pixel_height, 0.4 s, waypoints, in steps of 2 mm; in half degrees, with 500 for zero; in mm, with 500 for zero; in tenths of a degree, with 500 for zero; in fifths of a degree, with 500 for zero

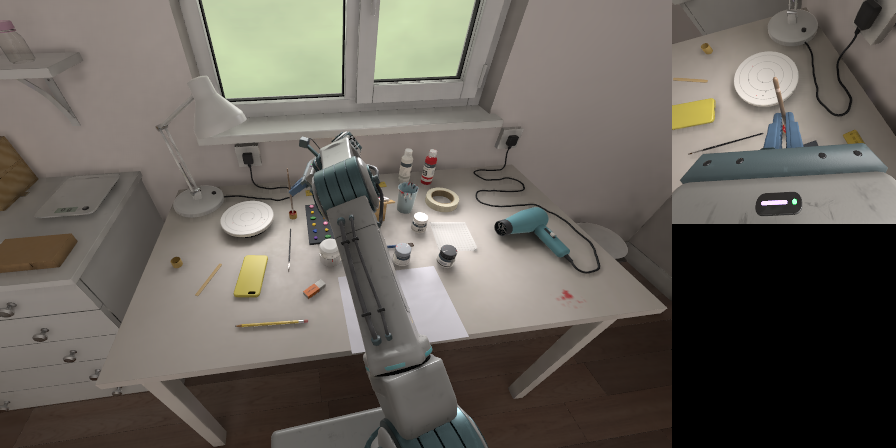R -131 553 763, -71 70 9, 12 0 99, 5. Base. Head -11 42. Camera 1420, 0 67 74, 100 0 0

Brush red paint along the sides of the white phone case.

R293190432500500500495 B500500500
